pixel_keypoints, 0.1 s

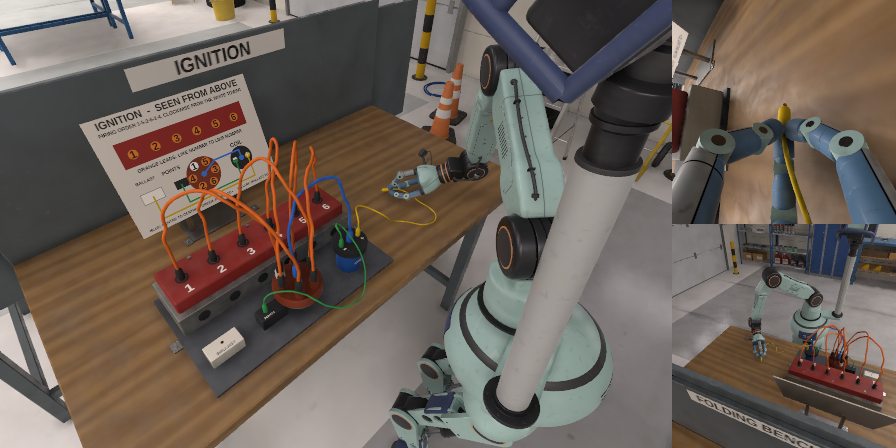R 184 -112 1198, -87 25 42, 47 68 56, 2, tips 0 -9 146, 8 5 147, -7 4 147. Base. Camera 1621, 1 -72 -69

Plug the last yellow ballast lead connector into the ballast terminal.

R593424491556439494557443489t500506497i497491496m500500500 B500500500
